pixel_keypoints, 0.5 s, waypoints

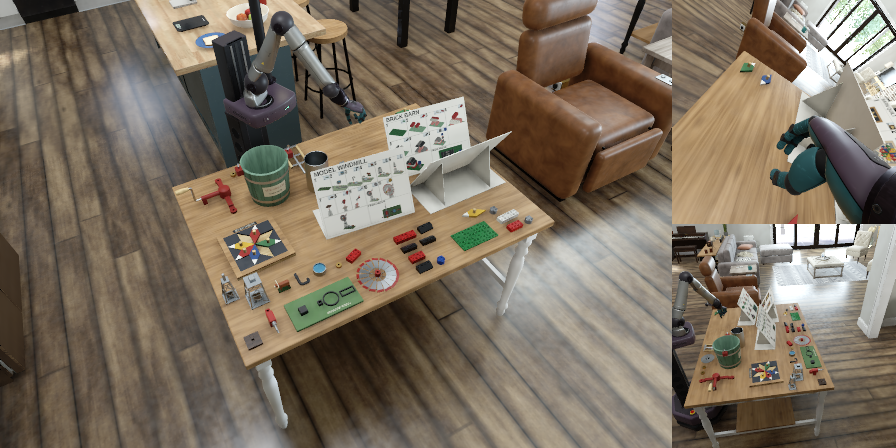R 94 -507 2384, 5 69 72, 96 -23 15, 30, tips 15 24 125, 23 69 125, 6 69 126, -10 41 66, -22 39 59. Base. Camera 1556, -5 -69 -72

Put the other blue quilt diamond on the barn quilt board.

R517313500513347500523344500t500500500i500500500m500500500r500500500l500500499 B568569523
